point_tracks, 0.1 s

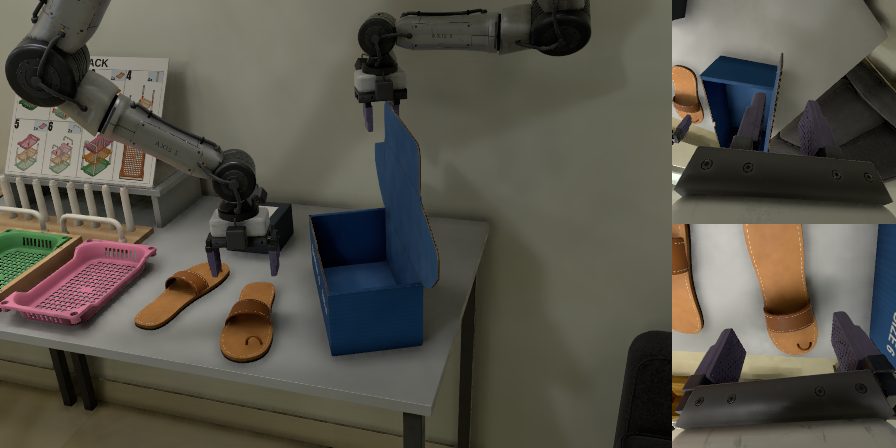R -160 75 1260, 5 90 43, 100 -2 -7, 94. L 91 -202 1416, 5 90 43, 99 -10 10, 38. Base. Camera 712, -5 -90 -43
0: (237.1, 203.4, 1.208)
1: (213.1, 265.7, 1.264)
2: (276.5, 264.4, 1.256)
10: (379.0, 61.3, 1.364)
11: (394.8, 120.1, 1.419)
12: (366.1, 122.8, 1.413)
base: (0.000, 0.000, 0.000)

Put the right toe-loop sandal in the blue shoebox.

0: (237.5, 204.2, 1.210)
1: (213.5, 266.4, 1.266)
2: (276.9, 265.2, 1.258)
10: (379.1, 61.2, 1.364)
11: (394.8, 120.1, 1.419)
12: (366.1, 122.7, 1.413)
